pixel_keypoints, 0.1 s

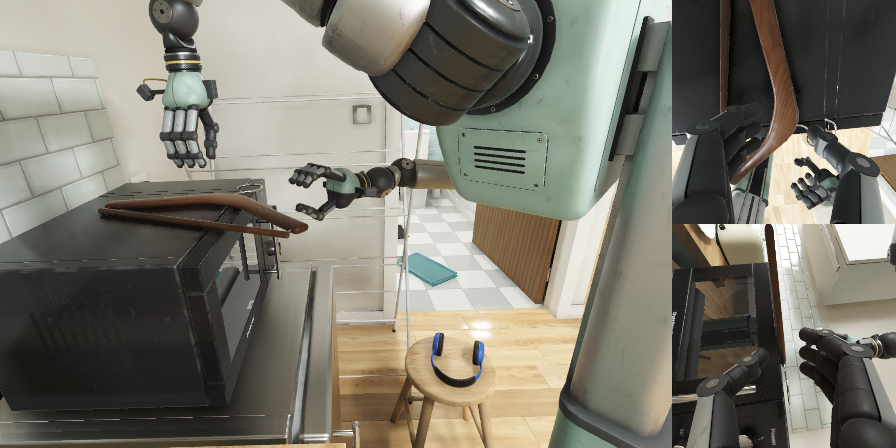R -69 -61 726, -75 18 -64, 3 -95 -31, 35, tips 0 -27 145, 23 26 147, 0 25 147, -23 25 147. L -260 -133 674, 4 93 37, 20 -37 91, 52, tips 0 36 145, 23 -34 147, 0 -34 147, -23 -34 147. Camera 1338, -4 -93 -38

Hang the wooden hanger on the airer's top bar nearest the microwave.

R505445494463477494463434492t500500500i500500500m500500500r500500500 L352291501375384506352396499t500500500i500500500m500500500
